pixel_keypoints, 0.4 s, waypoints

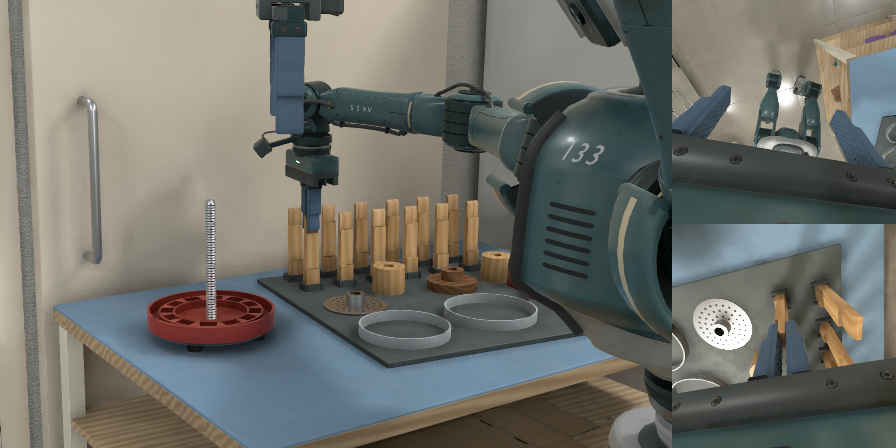R -43 -2 1746, -1 97 23, -46 -21 86, 6. L -41 -94 838, -2 98 22, -10 -22 97, 110. Base. Camera 508, 2 -98 -22

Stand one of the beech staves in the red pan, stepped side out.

R475382499477488500471484497 L450121500 B500500500
